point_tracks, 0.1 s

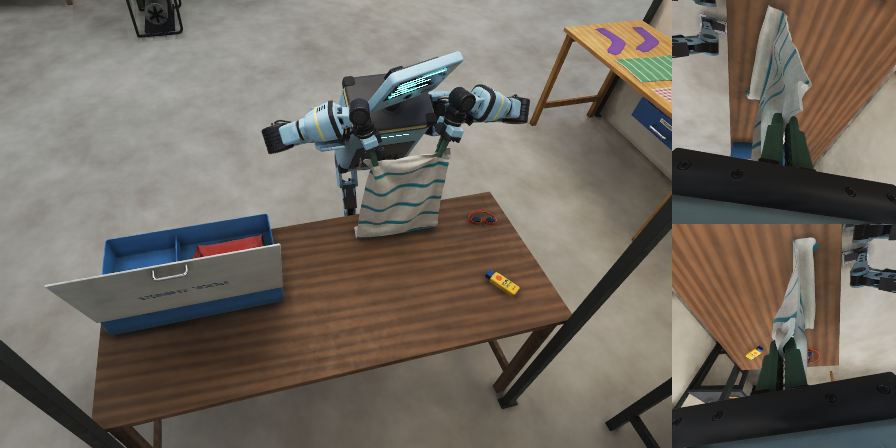R 139 -223 1615, 30 71 64, -21 -61 77, 4. L 380 -262 1658, -25 79 55, 27 61 -75, 5. Base. Camera 1488, 3 -66 -75
0: (365.2, 133.2, 1.538)
1: (374.5, 162.8, 1.606)
2: (372.6, 159.4, 1.625)
10: (450.8, 122.3, 1.592)
11: (439.4, 153.8, 1.649)
12: (436.4, 150.5, 1.667)
base: (0.000, 0.000, 0.000)

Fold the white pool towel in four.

0: (364.5, 125.7, 1.527)
1: (373.7, 155.2, 1.598)
2: (372.1, 152.3, 1.614)
10: (451.2, 114.8, 1.580)
11: (439.3, 146.4, 1.639)
12: (436.6, 143.4, 1.656)
